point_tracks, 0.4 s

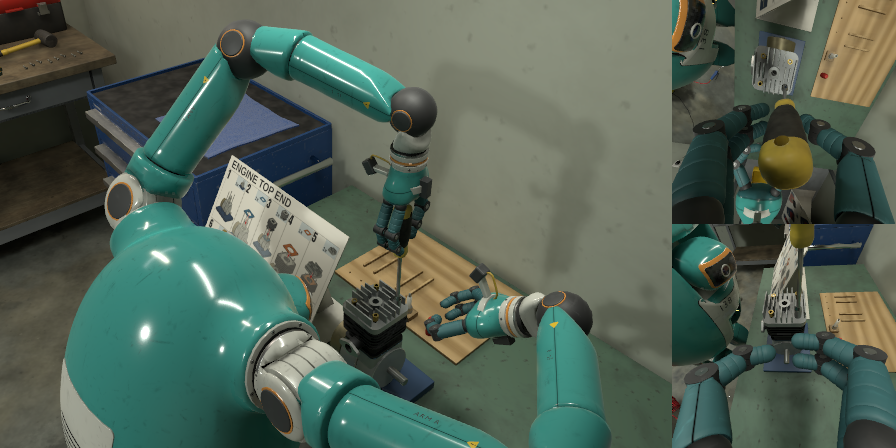R 169 150 1021, -59 10 80, 71 -41 57, 16, tips 0 -17 129, 12 16 130, -12 16 131. L 113 24 1043, 1 80 60, 66 -46 60, 31, tips 0 25 145, 12 -24 146, -12 -24 147. Base. Camera 1017, 0 -80 -60
0: (495.5, 315.2, 0.925)
1: (430.8, 318.8, 1.011)
2: (444.0, 308.2, 1.031)
3: (0.000, -0.017, 0.129)
4: (0.012, 0.016, 0.130)
5: (-0.012, 0.016, 0.131)
10: (406.4, 177.0, 0.971)
11: (410.8, 229.9, 1.059)
12: (392.7, 244.2, 1.028)
13: (0.000, 0.025, 0.145)
14: (0.012, -0.024, 0.146)
15: (-0.012, -0.024, 0.147)
base: (0.000, 0.000, 0.000)

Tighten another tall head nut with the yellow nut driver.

0: (495.4, 314.7, 0.924)
1: (430.7, 318.4, 1.010)
2: (444.0, 307.8, 1.031)
3: (0.000, -0.018, 0.129)
5: (-0.012, 0.016, 0.130)
10: (406.9, 177.0, 0.970)
11: (399.9, 230.3, 1.057)
12: (406.0, 243.6, 1.028)
13: (0.000, 0.017, 0.146)
14: (0.012, -0.016, 0.147)
15: (-0.012, -0.014, 0.147)
